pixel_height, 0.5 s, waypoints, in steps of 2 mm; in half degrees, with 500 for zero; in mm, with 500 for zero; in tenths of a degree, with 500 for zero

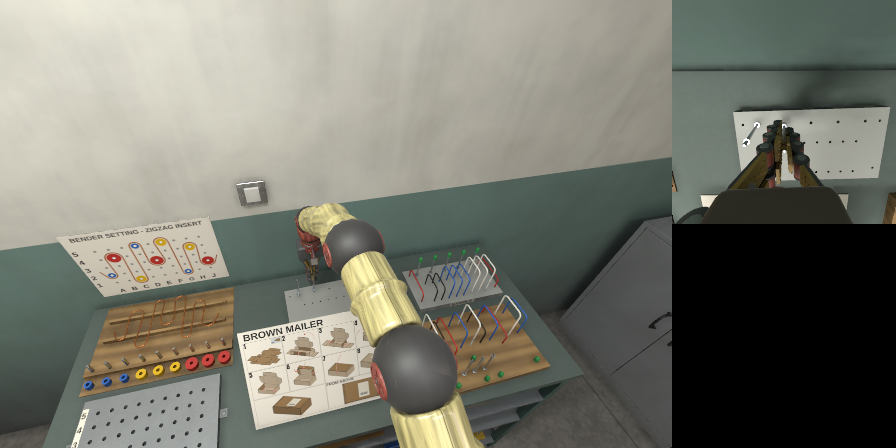R -82 928 742, 0 100 0, 97 0 26, 4. Base. Camera 1897, 0 67 74, 100 0 0

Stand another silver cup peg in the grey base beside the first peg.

R312279475500500500496 B500500500
